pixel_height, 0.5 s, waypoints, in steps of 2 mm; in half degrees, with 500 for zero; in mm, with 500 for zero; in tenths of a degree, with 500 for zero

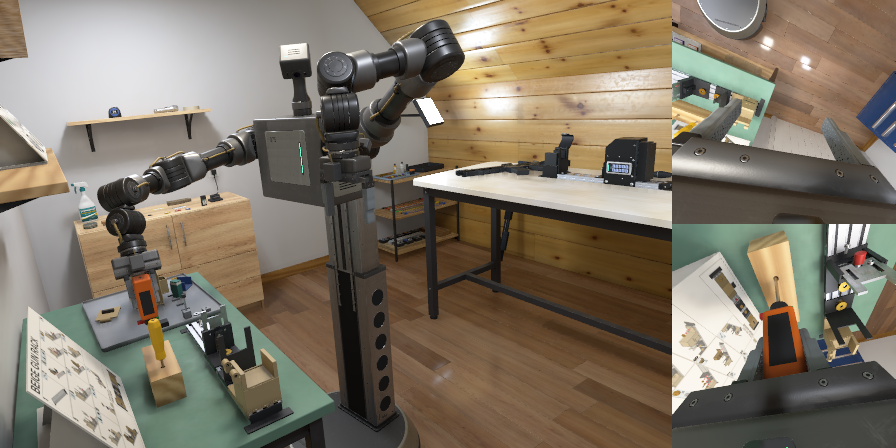R -524 458 1080, 22 90 -38, 88 -1 48, 42. L 4 245 952, 0 100 0, 67 0 -75, 110. Base. Camera 1527, -2 27 96, 100 9 0

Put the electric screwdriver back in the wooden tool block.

R147309523500500500490 L348213641 B500500500
